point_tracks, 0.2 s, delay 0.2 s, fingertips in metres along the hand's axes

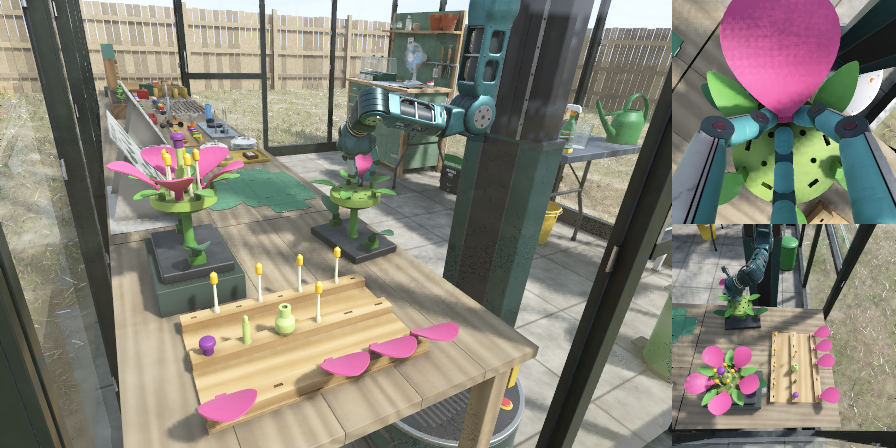R 62 -126 1089, 11 71 70, 61 51 -61, 13, tips 0 -15 153, 15 9 153, -10 6 151. Base. Camera 509, 4 -91 -41
0: (355.1, 137.1, 1.005)
1: (354.4, 173.0, 1.099)
2: (362.4, 178.4, 1.079)
3 thumb: (0.000, -0.015, 0.153)
4 index: (0.015, 0.009, 0.153)
5 middle: (-0.010, 0.006, 0.151)
base: (0.000, 0.000, 0.000)

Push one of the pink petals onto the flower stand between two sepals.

0: (354.9, 139.0, 1.007)
1: (355.6, 175.7, 1.097)
2: (360.5, 179.0, 1.085)
3 thumb: (0.000, -0.011, 0.151)
4 index: (0.010, 0.006, 0.151)
5 middle: (-0.008, 0.005, 0.151)
